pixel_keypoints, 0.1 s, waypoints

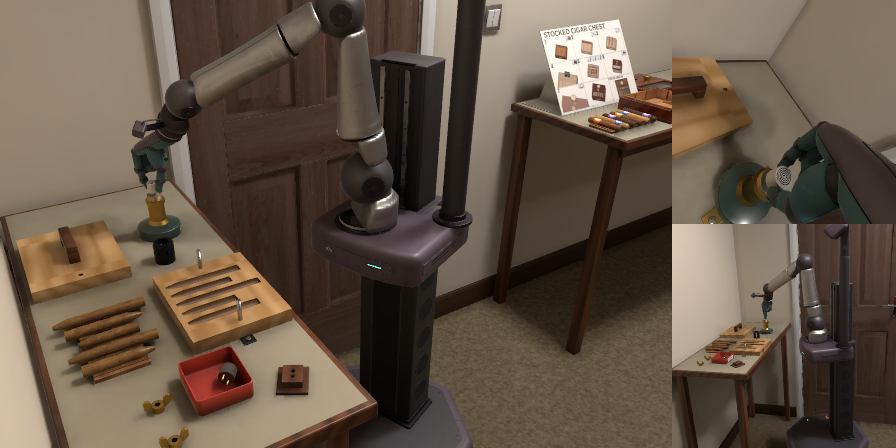R -405 -87 1363, 0 88 47, -85 -24 47, 10, tips 17 30 124, 16 63 125, 7 45 63, -10 43 56, -22 42 51. Base. Camera 674, -1 -88 -47

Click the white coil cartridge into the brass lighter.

R311369503321447505316444502t503530488i505470486m500500500r500500500l500500500 B500500500
